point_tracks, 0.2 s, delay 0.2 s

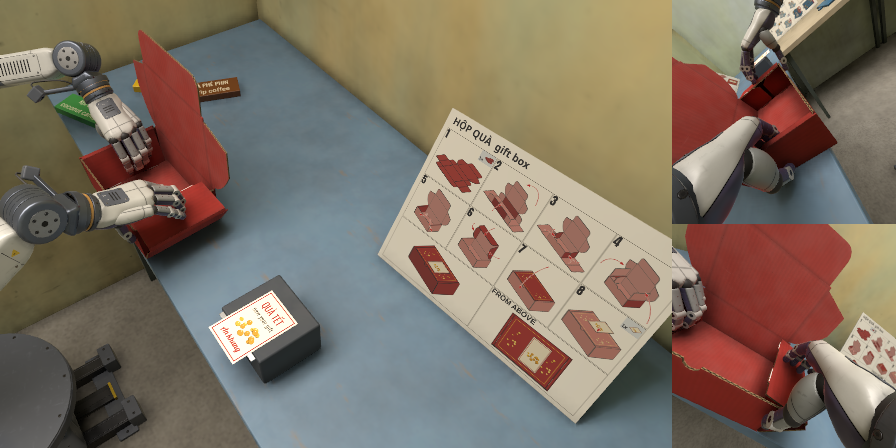R -329 -8 968, 18 43 89, 75 -64 15, 85, tips 15 -3 125, 21 97 125, 4 99 125, -12 91 121, -28 92 108. L -444 -131 1143, 9 72 69, -64 -49 60, 22, tips 16 -35 122, 21 -71 125, 4 -72 125, -12 -73 121, -28 -70 109. Camera 1604, -1 -65 -76
0: (115.3, 186.0, 0.861)
1: (128.0, 237.6, 0.959)
2: (175.1, 199.9, 0.976)
3: (0.015, -0.003, 0.125)
4: (0.021, 0.097, 0.125)
5: (0.004, 0.099, 0.125)
6: (-0.012, 0.091, 0.121)
7: (-0.028, 0.092, 0.108)
10: (103.9, 112.7, 1.061)
11: (121.7, 157.3, 1.156)
12: (129.9, 165.6, 1.131)
13: (0.016, -0.035, 0.122)
14: (0.021, -0.071, 0.125)
15: (0.004, -0.072, 0.125)
16: (-0.012, -0.073, 0.121)
17: (-0.028, -0.070, 0.109)

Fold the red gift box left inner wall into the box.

0: (122.3, 191.0, 0.877)
1: (128.5, 243.6, 0.969)
2: (177.3, 208.5, 0.993)
4: (0.021, 0.098, 0.126)
5: (0.004, 0.098, 0.125)
6: (-0.013, 0.099, 0.121)
7: (-0.028, 0.099, 0.105)
10: (104.7, 114.2, 1.062)
11: (123.6, 159.8, 1.153)
12: (128.8, 165.2, 1.138)
13: (0.018, -0.057, 0.113)
14: (0.020, -0.055, 0.121)
15: (0.005, -0.064, 0.123)
16: (-0.012, -0.070, 0.121)
17: (-0.027, -0.069, 0.109)
